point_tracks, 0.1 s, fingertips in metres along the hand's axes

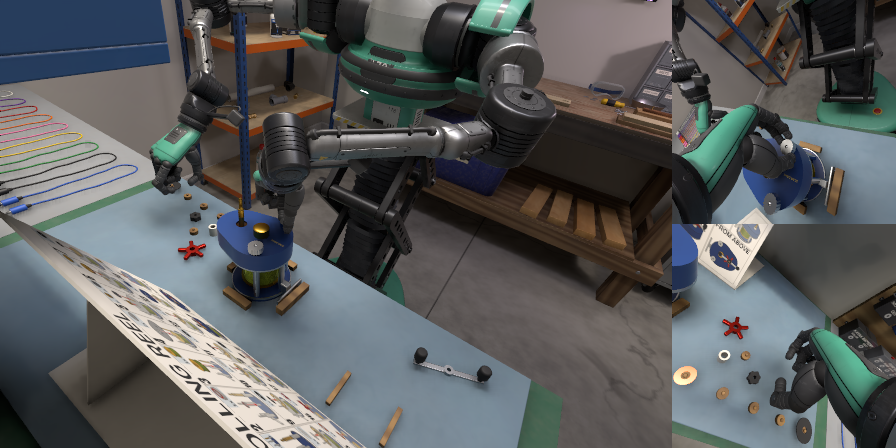R -336 -74 743, -13 79 60, -56 44 -70, 19, tips 17 24 106, 17 71 107, 7 43 74, -10 40 66, -21 39 59. L -87 -6 609, -12 77 62, 17 63 -76, 19, tips 14 -29 124, 24 -64 125, 6 -63 126, -10 -40 66, -21 -39 60. Base. Camera 525, 12 -79 -60
0: (172.4, 137.5, 0.671)
1: (188.6, 186.0, 0.756)
2: (173.1, 192.5, 0.729)
3 thumb: (0.017, 0.024, 0.106)
4 index: (0.017, 0.071, 0.107)
5 middle: (0.007, 0.043, 0.074)
6 ring: (-0.010, 0.040, 0.066)
7 little: (-0.021, 0.039, 0.059)
10: (288.9, 159.7, 0.534)
11: (287.1, 226.4, 0.594)
12: (285.7, 212.7, 0.624)
13 thumb: (0.014, -0.029, 0.124)
14 index: (0.024, -0.064, 0.125)
15 middle: (0.006, -0.063, 0.126)
16 ring: (-0.010, -0.040, 0.066)
17 little: (-0.021, -0.039, 0.060)
base: (0.000, 0.000, 0.000)

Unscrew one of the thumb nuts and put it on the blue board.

0: (172.3, 137.6, 0.671)
1: (188.5, 186.1, 0.756)
2: (173.0, 192.6, 0.729)
3 thumb: (0.017, 0.024, 0.107)
4 index: (0.017, 0.070, 0.108)
7 little: (-0.021, 0.039, 0.060)
10: (289.3, 160.2, 0.535)
11: (290.0, 226.2, 0.597)
12: (282.9, 213.7, 0.622)
13 thumb: (0.015, -0.031, 0.123)
14 index: (0.023, -0.064, 0.125)
15 middle: (0.006, -0.061, 0.125)
17 little: (-0.022, -0.039, 0.060)
